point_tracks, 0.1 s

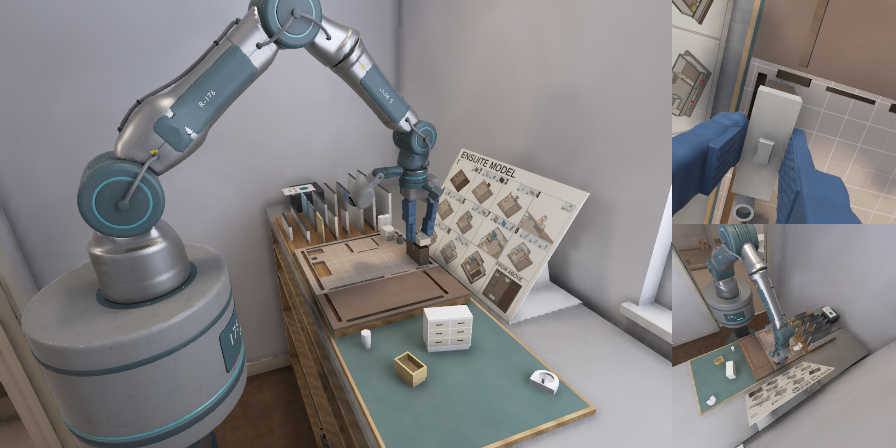R 192 28 1017, 6 91 41, -95 18 -25, 27. Base. Camera 562, -7 -91 -41
0: (412.7, 188.9, 0.969)
1: (420.5, 232.6, 1.023)
2: (403.6, 236.1, 1.012)
base: (0.000, 0.000, 0.000)

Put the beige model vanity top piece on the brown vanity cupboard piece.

0: (412.5, 189.6, 0.969)
1: (418.7, 233.4, 1.023)
2: (404.6, 236.2, 1.014)
